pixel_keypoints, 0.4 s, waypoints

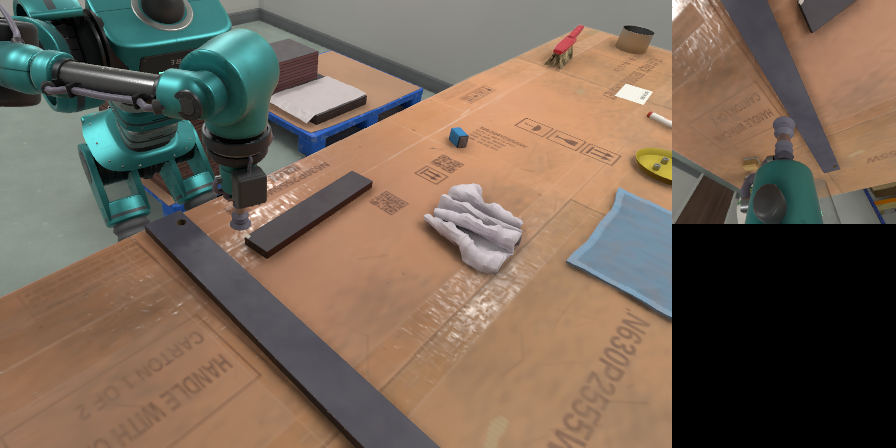R -112 0 581, -9 77 63, 86 -26 44, 40. Camera 522, 9 -78 -63

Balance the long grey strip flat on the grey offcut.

R448505529423630528469611521
